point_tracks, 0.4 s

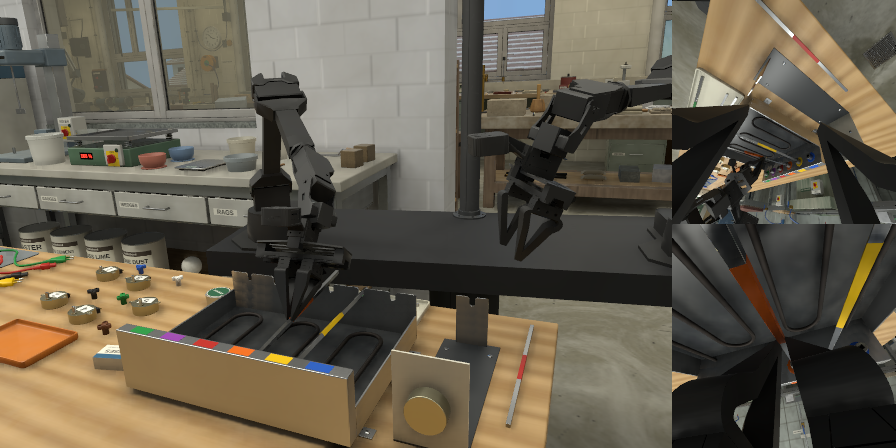R -68 132 783, -19 93 -31, 91 5 -42, 5. L 249 29 742, -32 91 26, -1 27 -96, 66. Camera 1239, -5 -96 -28
0: (306.2, 236.1, 0.820)
1: (282.4, 310.3, 0.788)
2: (297.1, 312.3, 0.778)
10: (546.4, 163.8, 0.711)
11: (520.3, 253.0, 0.701)
12: (501.2, 234.1, 0.783)

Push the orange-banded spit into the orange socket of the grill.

0: (305.3, 237.2, 0.816)
1: (282.6, 312.0, 0.783)
2: (294.7, 313.6, 0.775)
